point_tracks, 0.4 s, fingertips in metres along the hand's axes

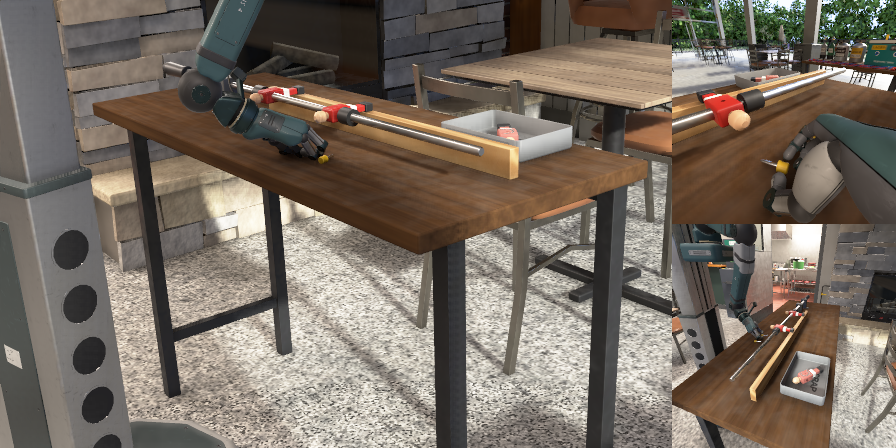R -54 -124 1644, 36 50 79, 87 12 -47, 11, tips 18 29 106, 18 66 107, 6 43 74. Base. Camera 442, -6 -94 -34
0: (278.8, 116.4, 1.549)
1: (298.2, 154.7, 1.651)
2: (312.8, 156.0, 1.636)
3 thumb: (0.018, 0.029, 0.106)
4 index: (0.018, 0.066, 0.107)
5 middle: (0.006, 0.043, 0.074)
base: (0.000, 0.000, 0.000)

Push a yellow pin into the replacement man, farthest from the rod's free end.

0: (278.7, 116.9, 1.550)
1: (300.2, 155.5, 1.649)
2: (310.8, 156.4, 1.639)
3 thumb: (0.017, 0.033, 0.106)
4 index: (0.018, 0.058, 0.108)
5 middle: (0.006, 0.043, 0.075)
